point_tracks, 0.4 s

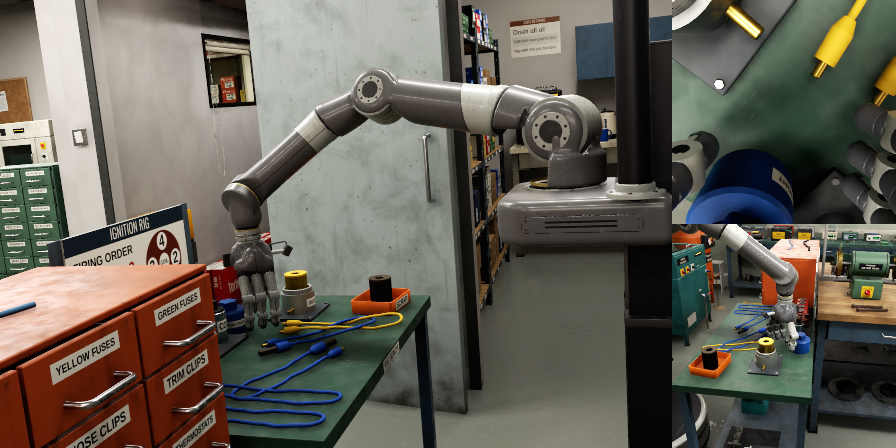R -188 209 1714, 9 98 16, 31 13 -94, 97, tips 0 -62 176, 30 60 178, 0 59 178, -30 60 178. Base. Camera 502, -9 -98 -16
0: (250.3, 262.0, 1.695)
1: (250.8, 305.6, 1.770)
2: (261.0, 317.5, 1.659)
3: (0.000, -0.062, 0.176)
4: (0.030, 0.060, 0.178)
5: (0.000, 0.059, 0.178)
6: (-0.030, 0.060, 0.178)
base: (0.000, 0.000, 0.000)

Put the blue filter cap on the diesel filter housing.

0: (246.2, 259.0, 1.726)
1: (237.8, 304.4, 1.787)
2: (252.9, 313.3, 1.683)
3: (0.000, -0.061, 0.176)
4: (0.030, 0.058, 0.178)
5: (0.000, 0.058, 0.178)
6: (-0.030, 0.059, 0.178)
